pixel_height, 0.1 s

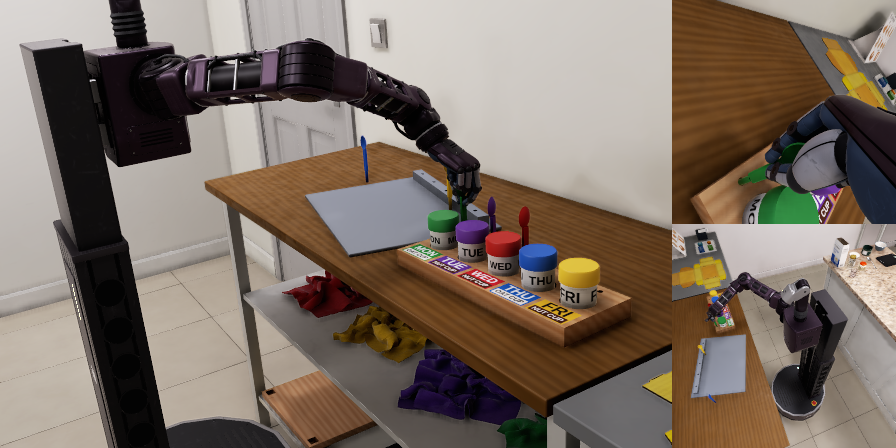R 202 438 1297, 0 100 -2, 81 -1 -58, 0, tips 12 32 105, 20 43 105, 5 46 105, -8 35 52, -18 33 48. Base. Camera 549, -3 34 94, 100 9 0

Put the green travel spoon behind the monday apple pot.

R463201105t500503499i500499500m500498499r500500500l500500500 B500500500
